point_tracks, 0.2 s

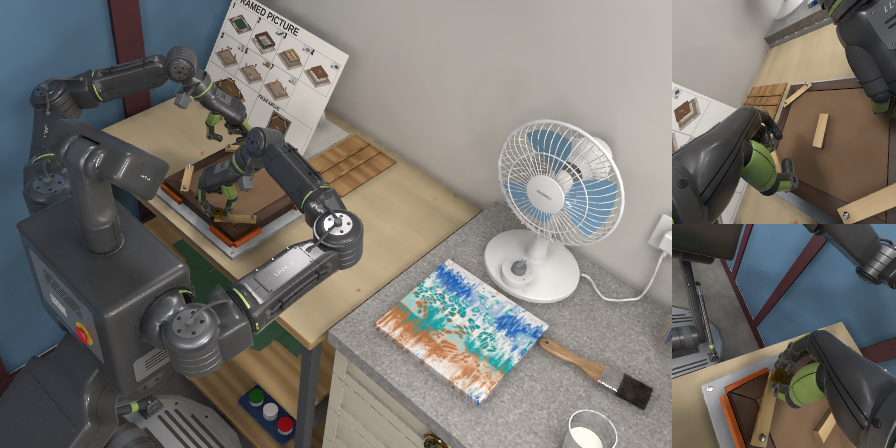R -266 -31 1610, -8 71 70, -99 -14 4, 17, tips 15 29 124, 24 61 126, 6 62 126, -10 40 64, -21 39 58. L -254 -194 1706, -8 71 70, -100 -8 -4, 17, tips 16 -24 107, 17 -70 108, 6 -43 74, -10 -40 66, -21 -39 60. Base. Camera 1191, 8 -71 -70
0: (214.2, 168.3, 1.526)
1: (224.7, 210.3, 1.609)
2: (208.3, 208.0, 1.611)
3: (0.015, 0.029, 0.124)
4: (0.024, 0.061, 0.126)
5: (0.006, 0.062, 0.126)
6: (-0.010, 0.040, 0.064)
7: (-0.021, 0.039, 0.058)
10: (227.3, 99.7, 1.622)
11: (220.6, 140.9, 1.705)
12: (236.4, 142.2, 1.706)
13: (0.016, -0.024, 0.107)
14: (0.017, -0.070, 0.108)
15: (0.006, -0.043, 0.074)
16: (-0.010, -0.040, 0.066)
17: (-0.021, -0.039, 0.060)
base: (0.000, 0.000, 0.000)

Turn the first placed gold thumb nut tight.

0: (214.4, 168.5, 1.526)
1: (220.3, 211.2, 1.606)
2: (212.6, 207.2, 1.613)
3: (0.017, 0.043, 0.121)
4: (0.022, 0.054, 0.124)
5: (0.006, 0.053, 0.123)
6: (-0.010, 0.040, 0.061)
7: (-0.020, 0.039, 0.056)
10: (227.3, 99.6, 1.622)
11: (220.5, 140.9, 1.705)
12: (236.4, 142.2, 1.707)
14: (0.017, -0.070, 0.107)
15: (0.006, -0.044, 0.074)
